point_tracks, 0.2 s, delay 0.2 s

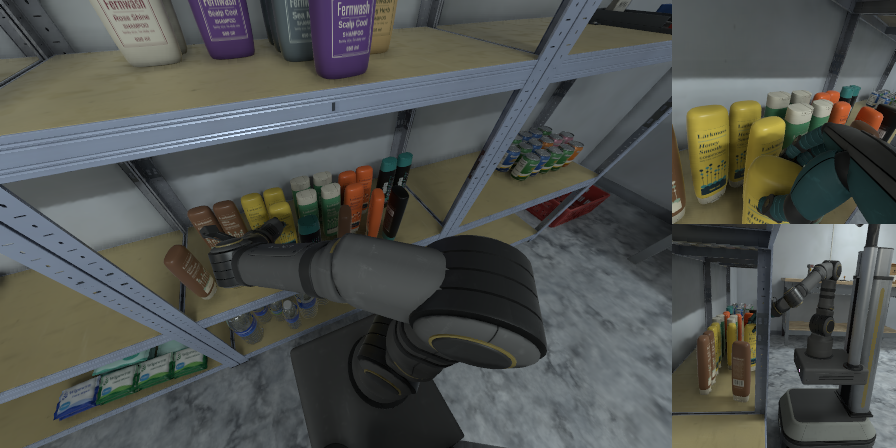R -175 27 561, -40 24 88, 62 -64 45, 28, tips 12 18 104, 18 59 105, 3 60 105. Base. Camera 639, 0 -66 -75
0: (272.8, 222.5, 0.455)
1: (257.7, 240.4, 0.550)
2: (272.5, 227.7, 0.572)
3: (0.012, 0.018, 0.104)
4: (0.018, 0.059, 0.105)
5: (0.003, 0.060, 0.105)
base: (0.000, 0.000, 0.000)

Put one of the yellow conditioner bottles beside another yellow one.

0: (275.9, 197.4, 0.483)
1: (255.7, 229.2, 0.554)
2: (259.4, 218.5, 0.575)
3: (0.017, 0.049, 0.092)
4: (0.017, 0.038, 0.098)
5: (0.004, 0.050, 0.102)
